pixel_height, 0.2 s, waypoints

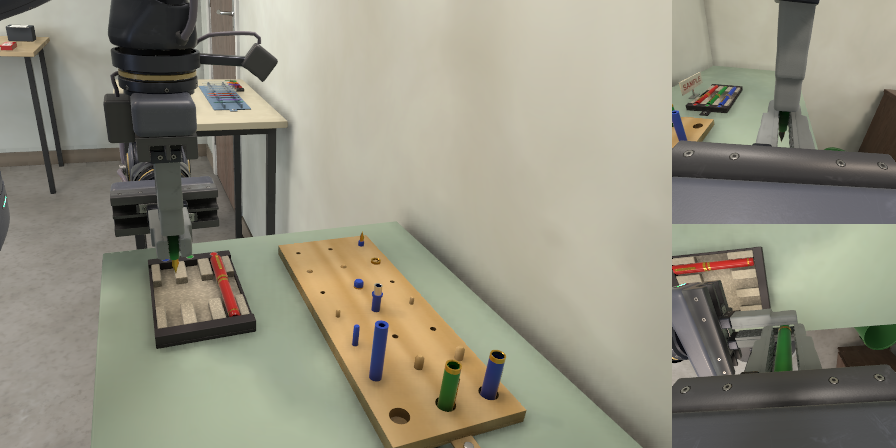R -145 210 441, 0 100 1, 35 1 -94, 22. L -144 239 438, 36 0 -93, -93 0 -36, 10. Base. Camera 374, 3 43 90, 100 -6 0

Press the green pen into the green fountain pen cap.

R170214165500500500478 L172242136500500500490 B500500500
